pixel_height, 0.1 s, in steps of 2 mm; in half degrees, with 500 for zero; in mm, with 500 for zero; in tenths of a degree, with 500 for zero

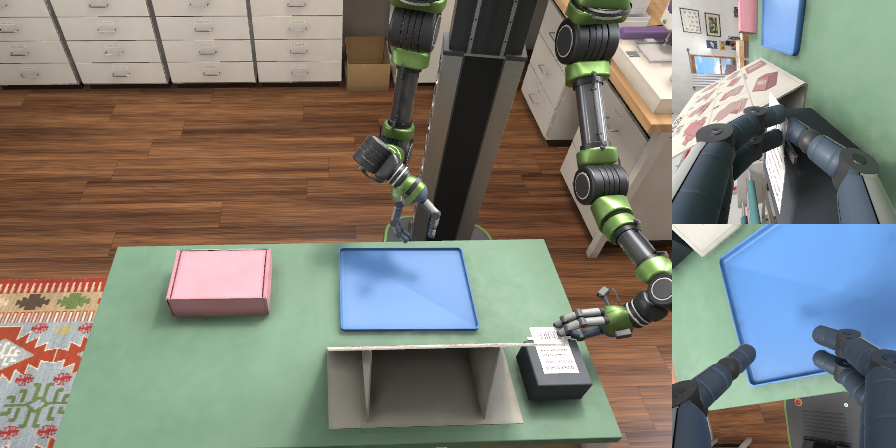R 221 999 886, 26 84 -48, -91 38 18, 48, tips 0 -33 145, 12 32 147, -12 32 147. L 530 1041 632, -95 31 -3, 31 95 1, 0, tips 0 7 144, 12 -6 147, -12 -6 145. Base. Camera 1971, 1 74 68, 100 -1 0

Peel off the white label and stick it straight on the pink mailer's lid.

R417233486500500500499t500500500i500500500m500501499 L563328467500500500500t500487493i500513494m500510496 B500500500
